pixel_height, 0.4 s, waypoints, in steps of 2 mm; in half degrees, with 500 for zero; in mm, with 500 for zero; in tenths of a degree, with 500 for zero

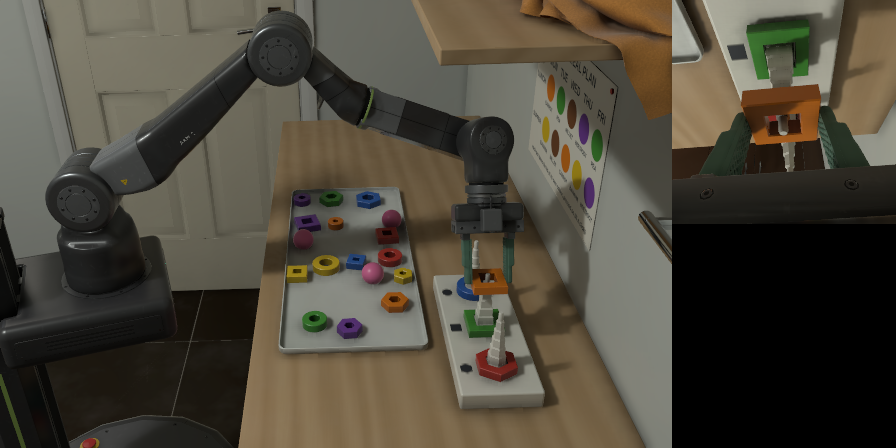R 233 682 999, 1 90 -44, 100 0 1, 54. Base. Camera 1619, -1 50 87, 100 3 0

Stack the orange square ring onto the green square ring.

R484305438500500500487
